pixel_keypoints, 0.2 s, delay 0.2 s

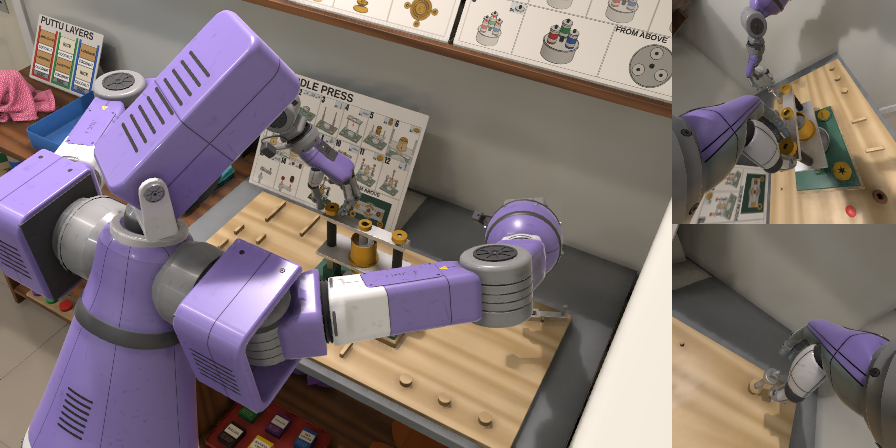R 363 75 1377, -1 76 65, 53 -55 65, 52, tips 15 14 124, 24 80 125, 6 80 125, -10 40 66. L -8 -36 1368, -1 76 65, -97 -17 18, 30, tips 14 -24 125, 24 -68 125, 7 -69 126, -10 -43 56. Base. Camera 1100, 1 -76 -65

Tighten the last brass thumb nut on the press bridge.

R692486500674572499688539501t500500500i500500500m500501500r500500500 L496397500483479489508466510t500501499i500499500m500499500r500502508 B500500500
